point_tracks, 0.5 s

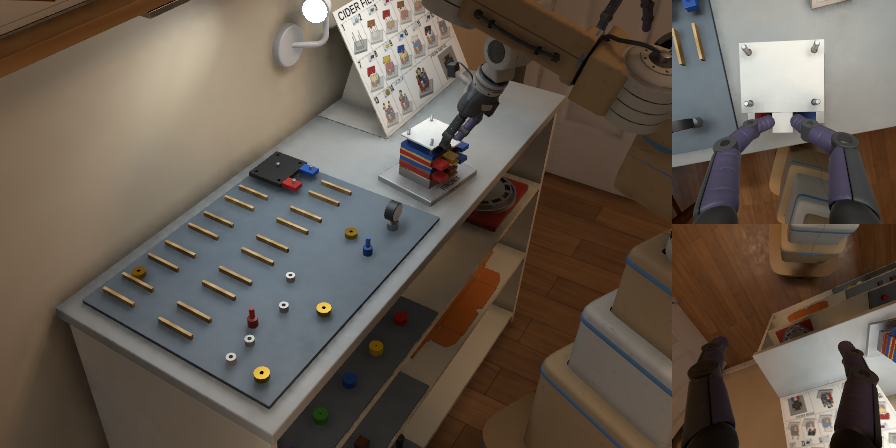R 574 -384 1461, 0 79 62, -86 32 -40, 126, tips 0 -74 146, 0 74 147. L 232 -164 1432, -29 59 76, 68 -43 59, 17, tips 0 15 145, 0 -18 146. Base. Camera 871, 0 -78 -62
0: (635.8, -27.7, 1.387)
1: (645.6, 24.3, 1.490)
2: (594.9, 40.0, 1.431)
3: (0.000, -0.074, 0.146)
4: (0.000, 0.074, 0.147)
10: (479.4, 96.0, 1.341)
11: (458.0, 136.4, 1.443)
12: (447.1, 143.1, 1.421)
13: (0.000, 0.015, 0.145)
14: (0.000, -0.018, 0.146)
base: (0.000, 0.000, 0.000)

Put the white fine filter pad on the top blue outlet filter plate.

0: (635.9, -27.7, 1.387)
1: (645.6, 24.3, 1.490)
2: (594.9, 40.0, 1.431)
10: (479.1, 99.8, 1.345)
11: (458.8, 139.1, 1.449)
12: (445.9, 147.1, 1.424)
13: (0.000, 0.020, 0.145)
14: (0.000, -0.022, 0.146)
